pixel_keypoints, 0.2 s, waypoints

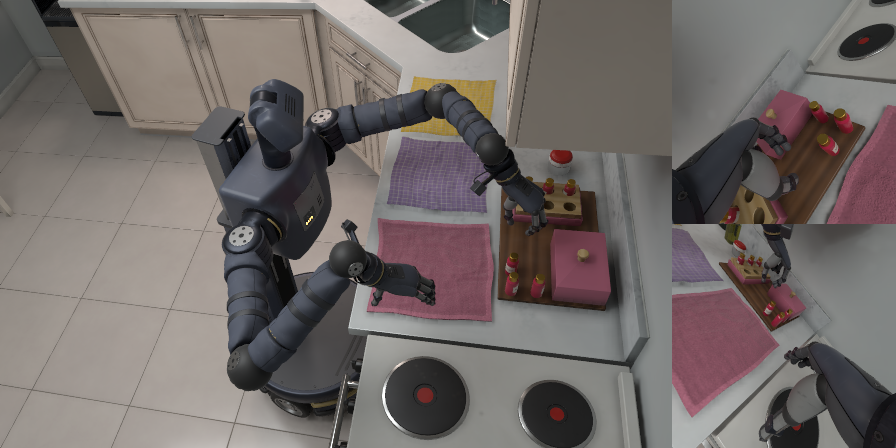R 144 159 1300, 11 63 77, 98 -20 3, 96, tips 15 -12 123, 21 106 124, 4 106 125, -13 107 122, -28 104 102. L 453 3 1447, 11 63 77, -81 -39 43, 35, tips 15 -22 124, 23 -71 125, 7 -72 125, -10 -40 66, -22 -39 59. Base. Camera 2196, -11 -63 -77

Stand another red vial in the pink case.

L687466487668507489692522487t500500500i500500500m500501500r500500500l500500500
